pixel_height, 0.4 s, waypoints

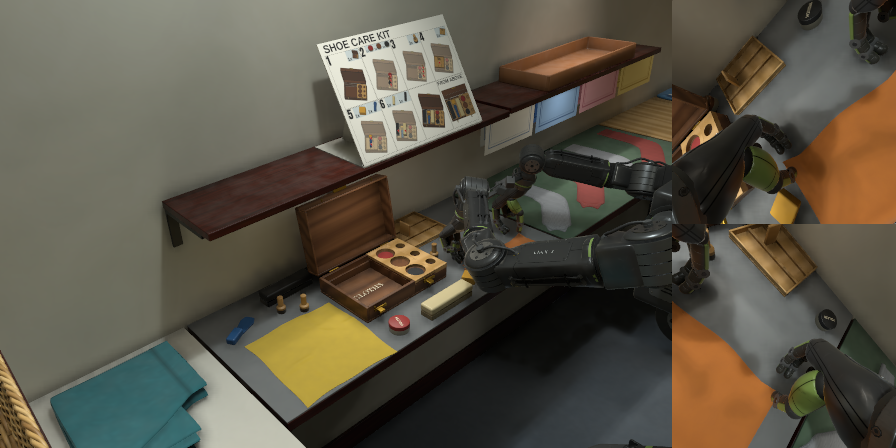R 451 890 1530, 25 94 -23, -71 34 62, 27, tips 15 26 124, 24 67 125, 6 67 125, -10 40 66, -21 39 59. L 294 891 1387, 19 94 -29, 50 -35 -80, 26, tips 15 -26 124, 24 -68 125, 6 -68 126, -10 -40 66, -21 -39 60. Base. Camera 913, -3 48 88, 100 6 0

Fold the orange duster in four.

R509212070500500500500t500499500i500500500m500500500r500500500l501500500 L463241069500500500501t500500500i500500500m500500500r500500500l501500500 B500500500
